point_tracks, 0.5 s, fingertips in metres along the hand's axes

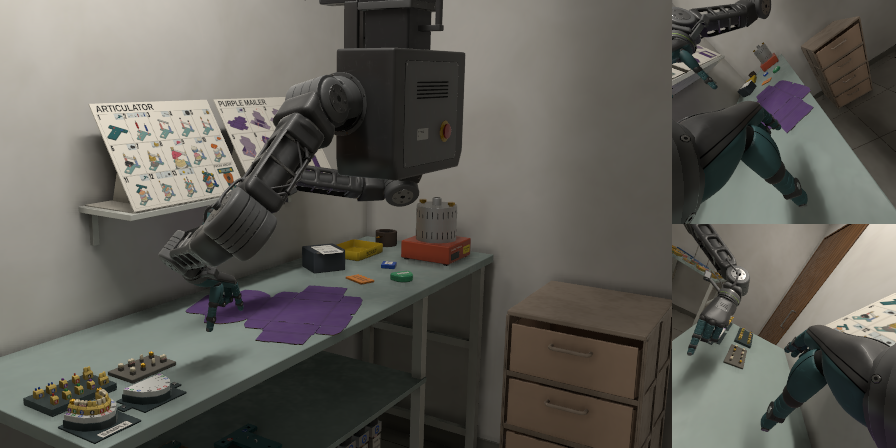R -279 24 1930, -30 95 -7, -70 -27 -67, 96, tips 15 -12 123, 21 106 124, 4 106 125, -13 107 122. L -257 214 1722, 6 95 32, -48 31 -82, 72, tips 15 12 123, 16 -106 124, 6 -44 75, -10 -40 66. Base. Camera 671, 0 -98 -20
0: (242.4, 188.7, 1.939)
1: (245.4, 238.0, 1.969)
2: (210.2, 226.4, 1.892)
3 thumb: (0.015, -0.012, 0.123)
4 index: (0.021, 0.106, 0.124)
5 middle: (0.004, 0.106, 0.125)
6 ring: (-0.013, 0.107, 0.122)
10: (218.9, 267.3, 1.684)
11: (212.4, 323.3, 1.685)
12: (236.2, 307.1, 1.760)
13 thumb: (0.015, 0.012, 0.123)
14 index: (0.016, -0.106, 0.124)
15 middle: (0.006, -0.044, 0.075)
16 ring: (-0.010, -0.040, 0.066)
base: (0.000, 0.000, 0.000)

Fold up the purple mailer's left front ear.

0: (245.1, 211.2, 1.895)
1: (250.1, 257.7, 1.949)
2: (218.6, 255.3, 1.856)
10: (218.9, 267.2, 1.684)
11: (212.4, 323.3, 1.684)
12: (236.2, 307.1, 1.760)
14 index: (0.015, -0.106, 0.124)
